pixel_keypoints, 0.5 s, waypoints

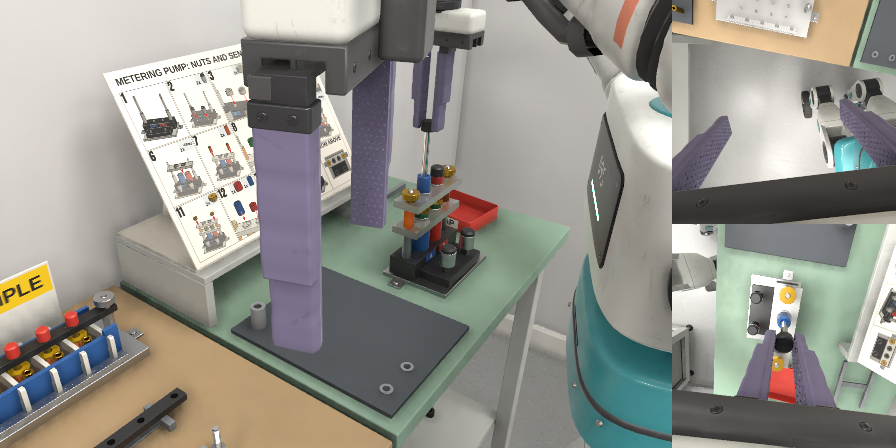R 144 -160 903, 0 88 47, -80 -28 52, 20. L 2 20 353, 0 88 47, 31 -45 84, 128. Base. Camera 549, 0 -88 -47

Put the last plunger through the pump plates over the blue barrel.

R595277527595392532583387520 L503248500 B500500500
